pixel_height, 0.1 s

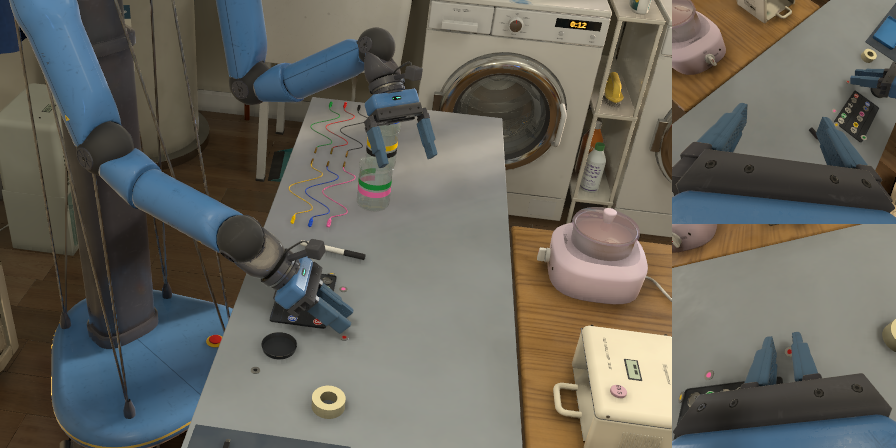R 63 926 1086, 77 62 -10, -13 0 -99, 24. L 179 777 1391, 30 69 -66, -91 0 -41, 94. Camera 967, 3 56 83, 100 -6 0

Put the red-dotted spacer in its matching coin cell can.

R344322033500500500500 L406154190
